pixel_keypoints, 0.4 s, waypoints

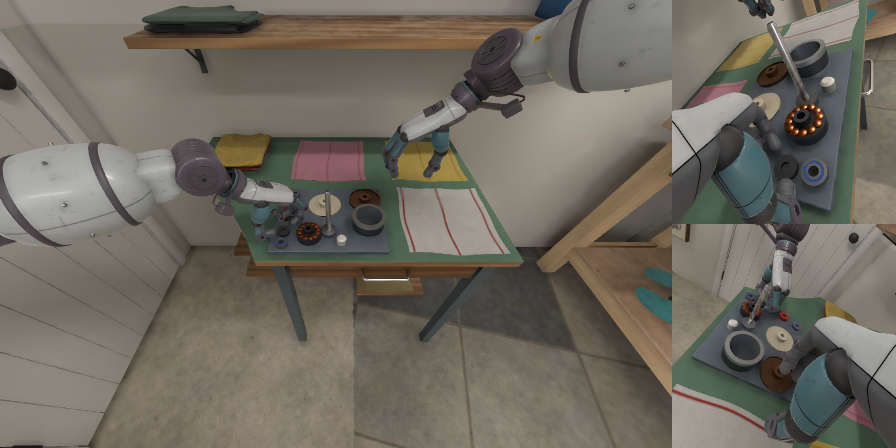R 187 -133 599, 0 67 74, -100 -7 7, 60, tips 21 18 153, 30 98 155, 6 98 154. L -138 14 634, 4 72 70, -79 45 -41, 27, tips 24 -25 133, 25 -91 135, 8 -54 93. Base. Head 0 48. Camera 1238, 0 -67 -74

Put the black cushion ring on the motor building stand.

R587347500593420499557417500t500500500i500501500m500500500 L437453505441513507454503502t500500500i500501500m500500500 B500500500 E499500
